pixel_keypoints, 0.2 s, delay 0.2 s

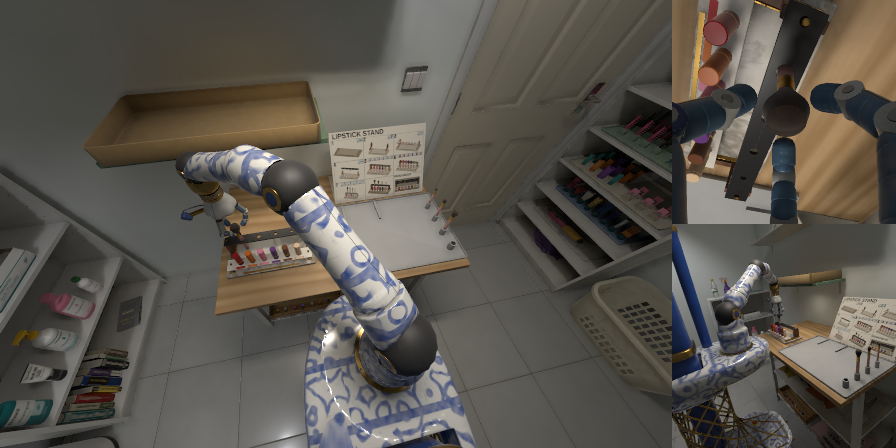R -342 8 749, 1 58 81, -2 -81 58, 42, tips 0 -29 146, 25 14 147, -25 14 147. Base. Head -11 54. Camera 771, 0 -59 -80

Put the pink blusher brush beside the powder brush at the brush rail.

R402451462414498472417481462t500506498i491495497m509495497 E500500
